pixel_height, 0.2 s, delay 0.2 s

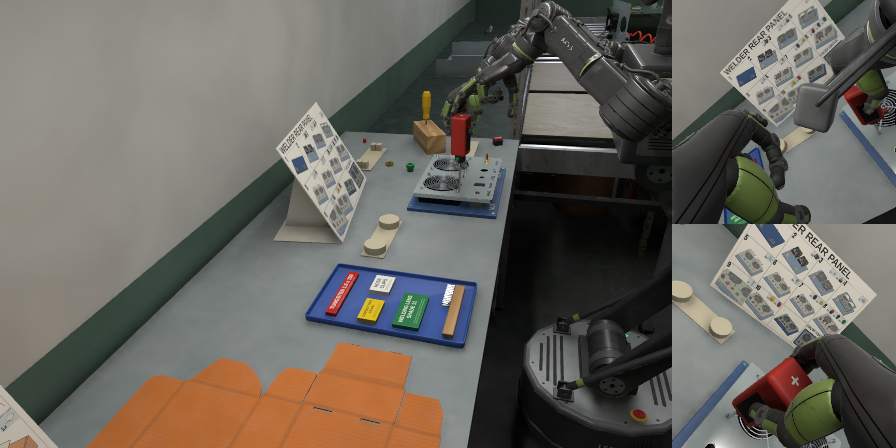R 305 452 1349, -1 100 -1, -98 -1 19, 31, tips 33 23 123, 21 73 125, 5 66 124, -10 43 55, -22 42 51. L 338 361 1187, 1 100 0, 94 -1 -35, 61, tips 14 -6 125, 19 -31 88, 4 -132 119, -9 -33 68, -19 -34 62. Base. Camera 690, -3 47 88, 100 7 0

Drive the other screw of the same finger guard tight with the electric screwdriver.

R460126242500501500486t490541483i499475492m500489495r500499500l501499500 L491111329500500500501t500500500i500500500r500500499l501500501
